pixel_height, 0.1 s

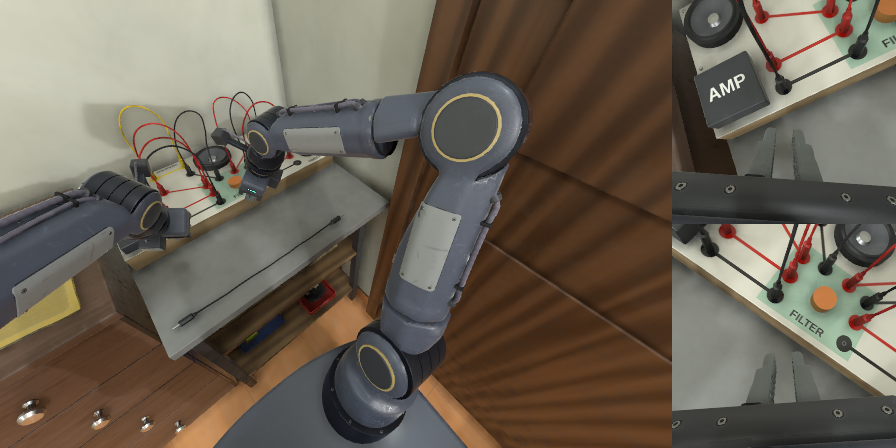R -201 447 465, -42 87 25, 18 -19 97, 17. L -350 446 338, -31 85 42, 95 23 23, 17. Base. Camera 547, 0 77 63, 100 0 0

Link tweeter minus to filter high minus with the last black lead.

R267191101503485474500 L167245101473517503500 B500500500
